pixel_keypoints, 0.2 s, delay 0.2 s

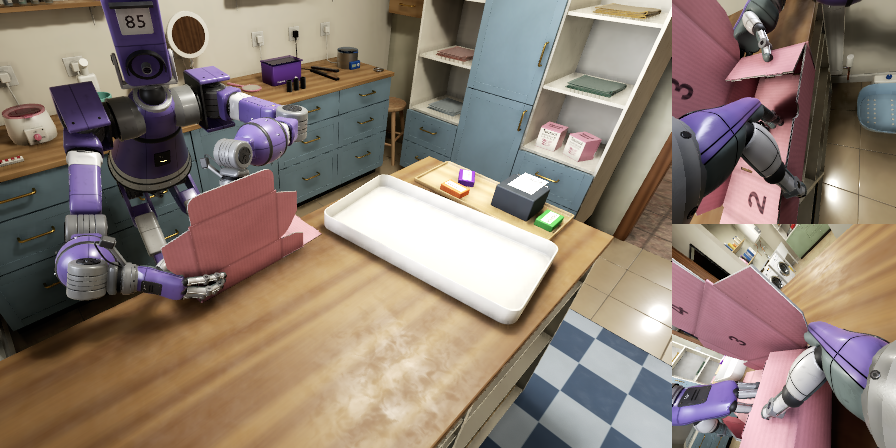R -301 89 893, 51 -33 79, 79 54 -29, 96, tips 16 -7 124, 21 105 124, 4 106 125, -12 106 122. L -269 30 1039, 2 59 81, 13 -80 59, 96, tips 16 9 123, 21 -104 125, 4 -109 125, -12 -107 122. Base. Camera 685, 3 -80 -60

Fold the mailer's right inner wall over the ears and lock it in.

R322594501352538501385578503t495500499i500501501m500500500r500501500 L388459497404479493393526504t499495502i500512500m500519501r500514500 B500500500
